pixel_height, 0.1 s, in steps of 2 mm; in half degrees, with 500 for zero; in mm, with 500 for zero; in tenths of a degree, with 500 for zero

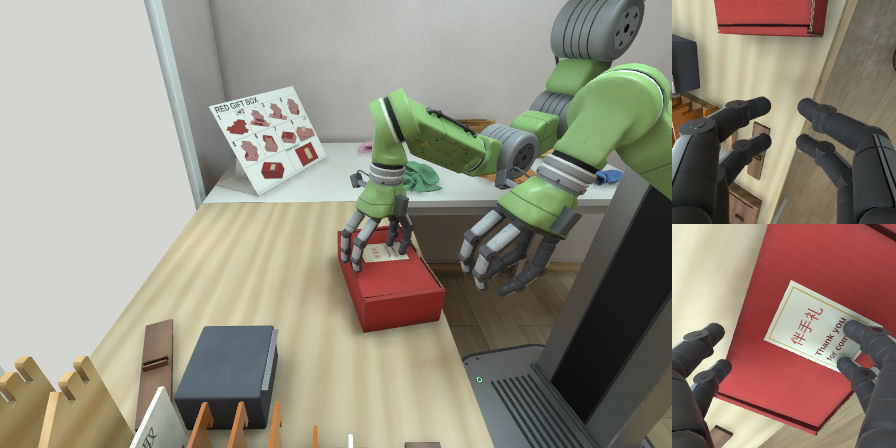R 73 386 537, -8 100 -5, 80 9 59, 100, tips 18 -58 147, 18 58 146, -18 58 147, -18 -58 146. L 213 313 376, -41 91 -9, 89 42 19, 22, tips 18 19 147, 18 -19 147, -18 -19 147, -18 20 147. Base. Camera 1258, 0 51 86, 100 1 0

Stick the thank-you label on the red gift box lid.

R374248440499500501499t500500500i500500500m500501500r500500501 L486275473500500500499t500500500i500500500m500500500r500500500 B500500500
